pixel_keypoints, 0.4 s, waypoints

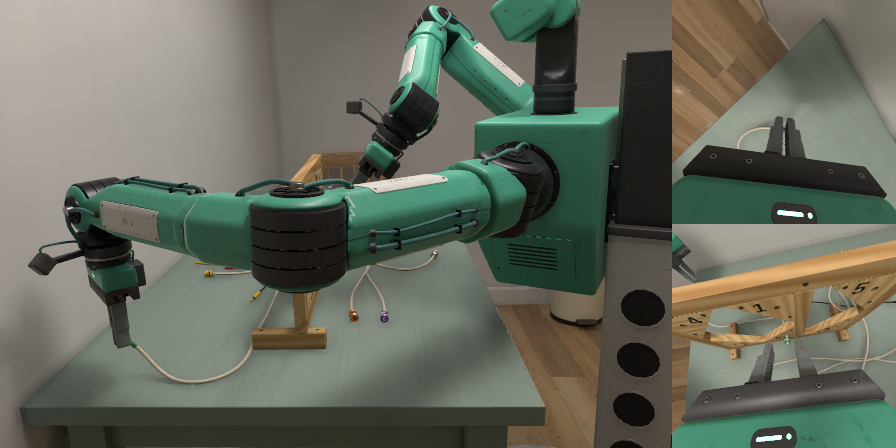R 19 -52 1081, -59 76 26, 9 -26 96, 30. L -328 173 863, 6 97 24, -57 -17 81, 5. Base. Camera 1243, -5 -97 -25

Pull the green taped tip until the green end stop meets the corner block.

R547384500508462500510454500 L290567572299667568303673574 B500500500
